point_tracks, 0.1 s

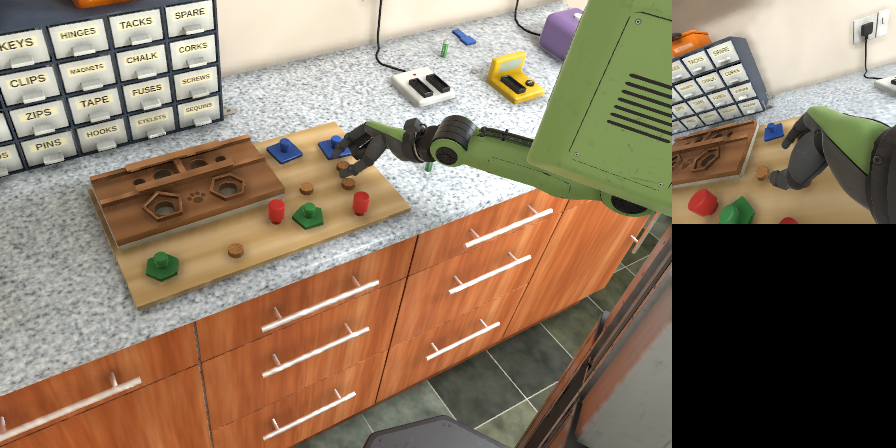R 11 -115 1146, -79 54 29, -24 -71 66, 25, tips 15 19 125, 15 74 126, 6 44 74, -10 40 66. Base. Camera 1722, 8 -70 -71
0: (393.4, 124.2, 1.111)
1: (344.0, 169.4, 1.131)
2: (338.2, 154.2, 1.161)
3: (0.015, 0.019, 0.125)
4: (0.015, 0.074, 0.126)
5: (0.006, 0.044, 0.074)
6: (-0.010, 0.040, 0.066)
base: (0.000, 0.000, 0.000)

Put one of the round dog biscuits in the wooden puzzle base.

0: (391.5, 124.5, 1.111)
1: (342.2, 169.8, 1.131)
2: (336.3, 154.5, 1.160)
